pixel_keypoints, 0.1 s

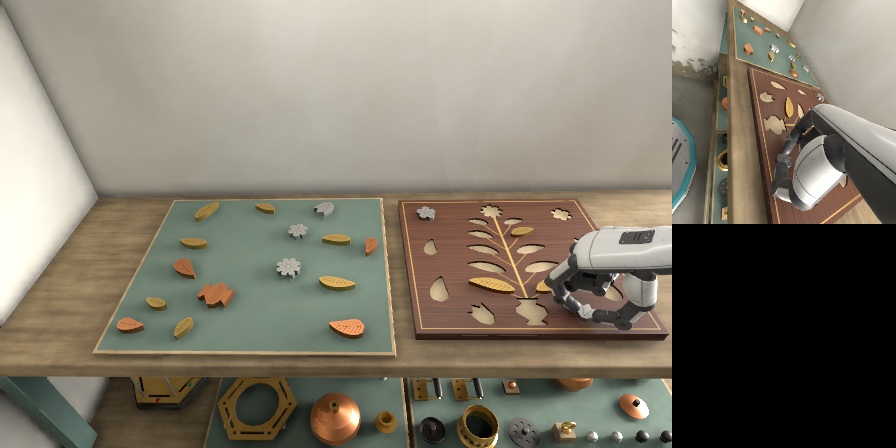R 413 149 704, 3 77 64, -78 -38 50, 7, tips 25 45 155, 26 84 158, 9 64 89, -14 61 79, -31 59 72. Base. Camera 605, -4 -76 -65

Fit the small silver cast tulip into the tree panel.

R772555500755639498734625502t500498500i500501500m500500500r500500500l501499500 B500500500
